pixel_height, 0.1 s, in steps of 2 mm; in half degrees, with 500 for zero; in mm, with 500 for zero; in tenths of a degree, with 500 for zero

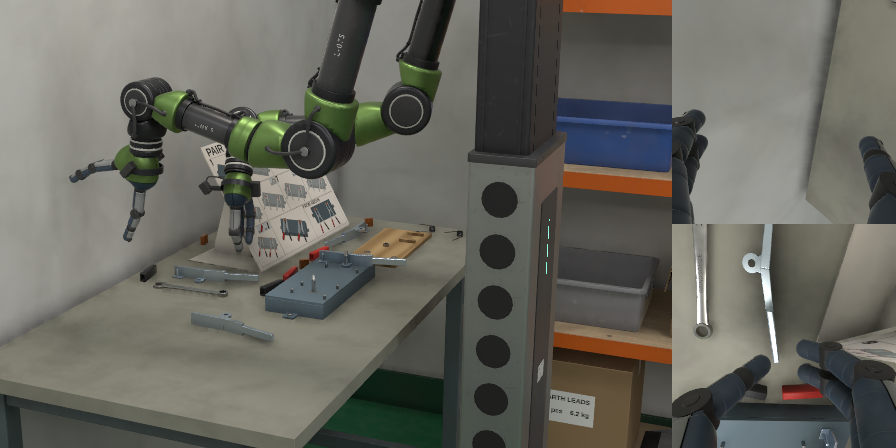R -199 658 2141, 2 99 10, 16 -11 98, 22, tips 0 -20 146, 12 19 147, -12 19 146. L -439 527 1947, -65 71 28, 65 70 -29, 126, tips 0 75 145, 12 -74 147, -12 -74 147. Base. Camera 1549, 0 28 96, 100 0 0

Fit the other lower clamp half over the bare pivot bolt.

R230250434500500501501t500500500i500500500m500500500 L104203511 B500500500
